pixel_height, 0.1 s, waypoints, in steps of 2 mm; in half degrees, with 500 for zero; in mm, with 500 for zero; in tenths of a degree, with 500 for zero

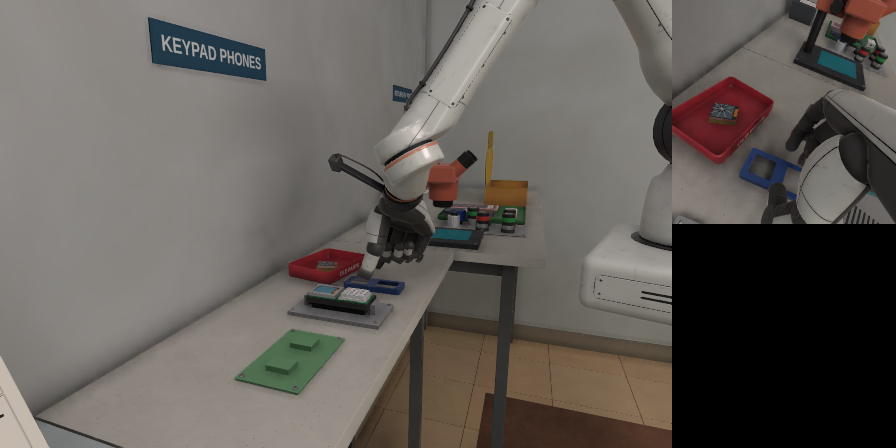R 66 281 835, -29 95 11, 39 1 92, 30, tips 23 31 157, 23 102 158, 9 62 106, -14 57 94, -30 55 84. Base. Camera 1070, 0 21 98, 100 2 0

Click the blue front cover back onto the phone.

R372274393501500500499t500501499i500500500m500500500r500500500l500500500 B500500500
